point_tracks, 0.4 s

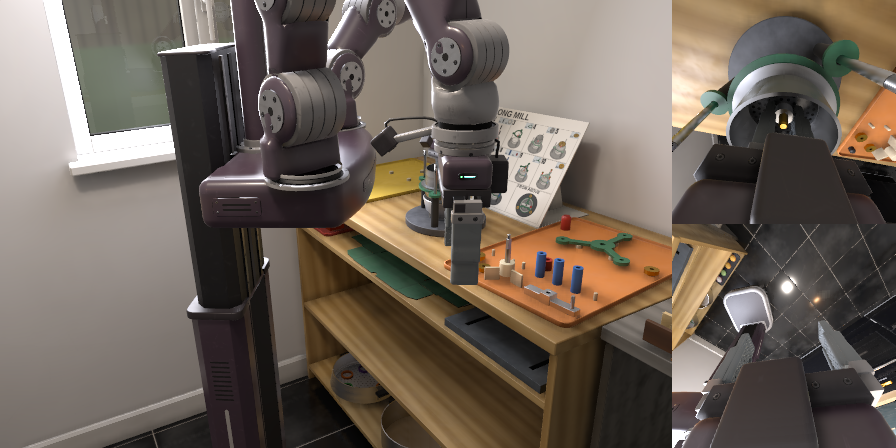R 145 34 647, 5 93 36, -12 37 -92, 94. L 298 -109 1508, 3 93 35, 52 29 -80, 25. Base. Camera 572, -5 -93 -36
0: (462.9, 151.9, 0.603)
1: (455.2, 233.7, 0.699)
2: (463.8, 274.5, 0.594)
10: (446.4, 139.1, 1.465)
11: (450.2, 184.7, 1.489)
12: (439.0, 180.9, 1.526)
base: (0.000, 0.000, 0.000)

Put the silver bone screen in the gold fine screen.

10: (446.4, 139.1, 1.465)
11: (451.7, 185.2, 1.485)
12: (437.5, 180.4, 1.531)
